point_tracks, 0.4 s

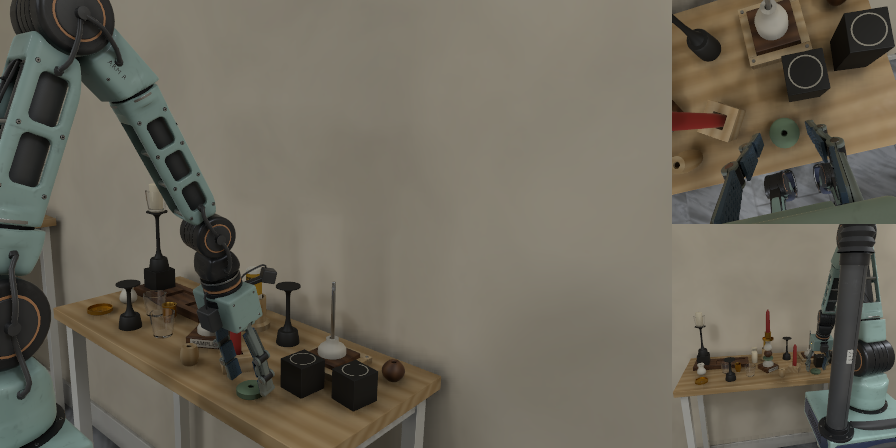R -153 265 997, 16 89 42, 76 16 -63, 74. Base. Camera 517, 3 -98 -22
0: (231.4, 317.7, 0.947)
1: (230.3, 365.8, 1.026)
2: (266.0, 383.3, 0.967)
base: (0.000, 0.000, 0.000)

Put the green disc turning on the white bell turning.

0: (232.8, 323.3, 0.951)
1: (231.7, 370.6, 1.031)
2: (267.3, 388.3, 0.972)
